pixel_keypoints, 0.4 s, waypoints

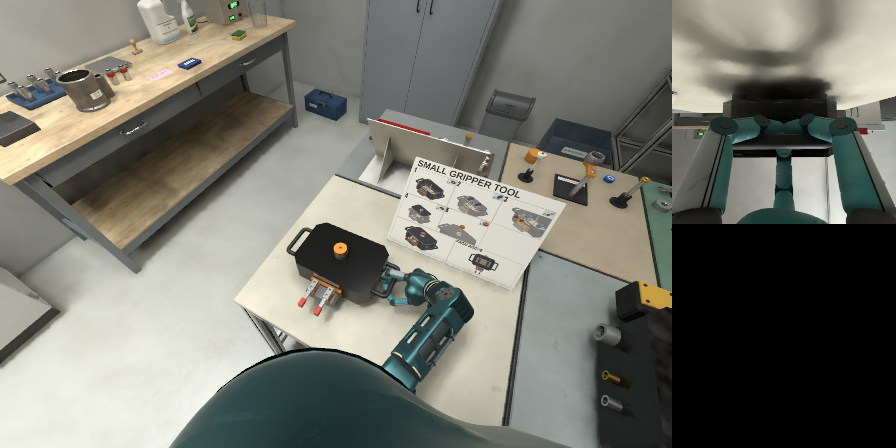R 142 174 826, -72 4 70, -67 23 -70, 0, tips 0 -7 137, 7 4 137, -7 4 137. Base. Head -12 52. Camera 823, 0 -61 -79

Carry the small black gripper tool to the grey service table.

R578569430542561448535568430t500520481i475486473m525486472 E499501
